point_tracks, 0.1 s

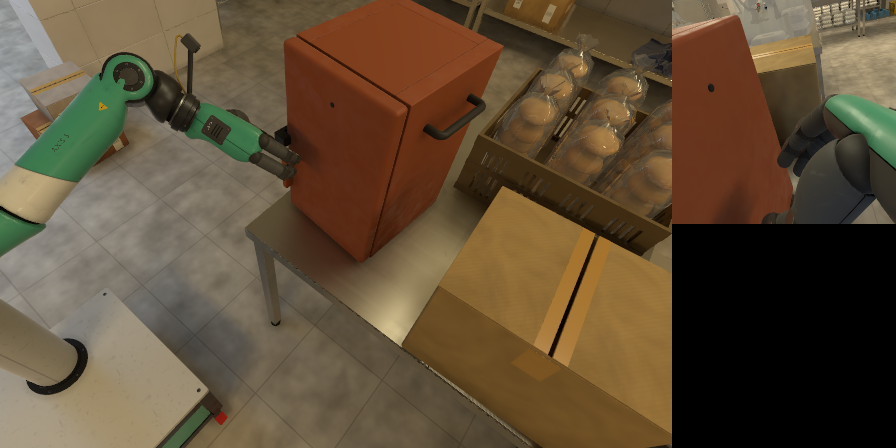R -110 -142 733, 48 8 88, 67 62 -42, 53, tips 22 21 153, 30 95 155, 6 95 154. Camera 820, 7 -58 -81
0: (233.8, 131.8, 0.628)
1: (266.7, 139.5, 0.749)
2: (289.6, 160.0, 0.718)
3: (0.022, 0.021, 0.153)
4: (0.030, 0.095, 0.155)
5: (0.006, 0.095, 0.154)

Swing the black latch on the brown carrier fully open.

0: (218.4, 131.8, 0.667)
1: (255.5, 133.4, 0.784)
2: (276.9, 153.8, 0.752)
3: (0.022, 0.020, 0.153)
5: (0.006, 0.096, 0.154)
